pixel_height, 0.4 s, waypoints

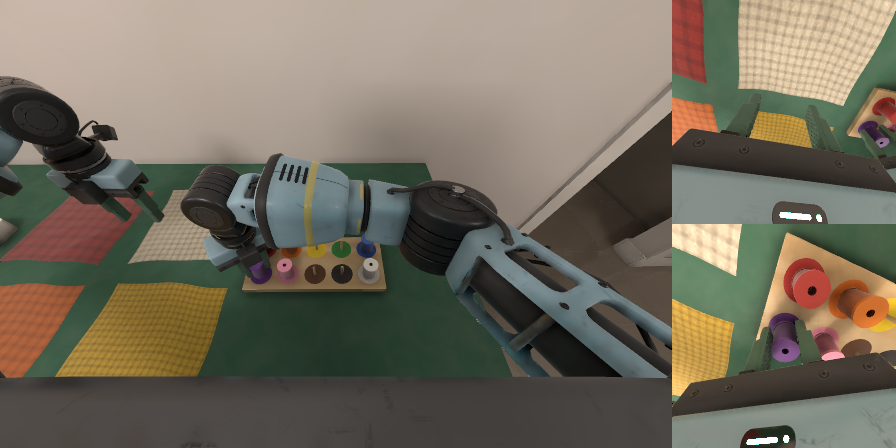R -170 436 226, -1 100 0, 84 1 55, 30. L -400 348 297, -1 100 0, 100 1 -3, 59. Base. Head 0 52. Camera 479, 0 79 62, 100 0 0

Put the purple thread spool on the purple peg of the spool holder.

R257267037500500500497 L139214131 B500500500
